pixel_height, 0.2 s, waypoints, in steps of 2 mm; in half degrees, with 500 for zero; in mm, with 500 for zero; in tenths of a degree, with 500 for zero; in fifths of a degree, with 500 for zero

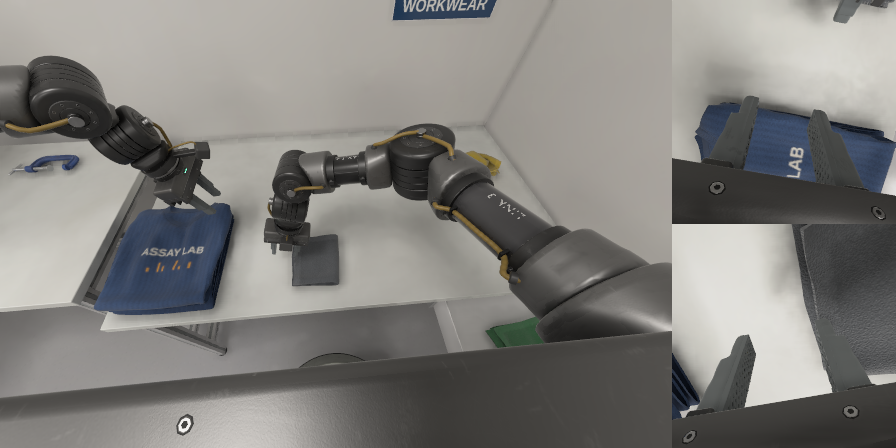R -145 619 340, -22 97 -1, 97 22 2, 50. L -298 451 382, 25 96 13, 0 14 -99, 41. Base. Head -5 55. Camera 1453, 0 82 57, 100 0 0

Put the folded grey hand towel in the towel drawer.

R284247423500500500500 L211200501 B500500500 E501500
